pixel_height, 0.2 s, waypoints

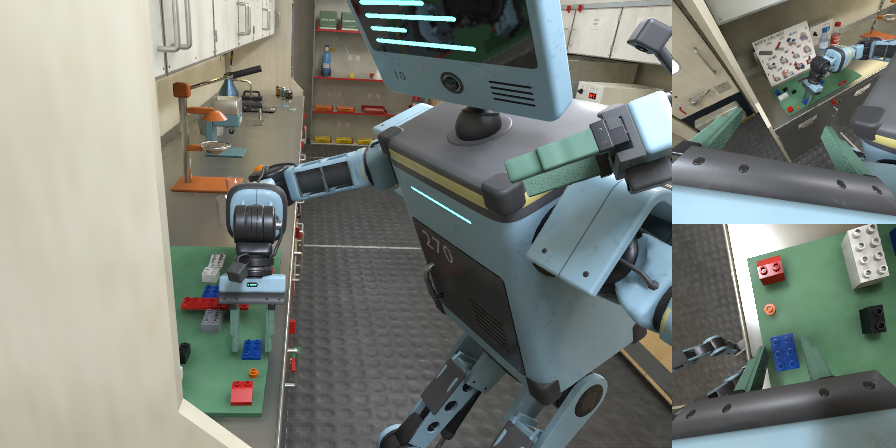R -118 525 691, 3 92 -40, -100 0 -7, 46. L 202 133 463, -81 50 29, 50 36 78, 110. Base. Camera 551, 2 39 92, 100 -5 0

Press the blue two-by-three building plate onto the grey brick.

R251344026 L528177417
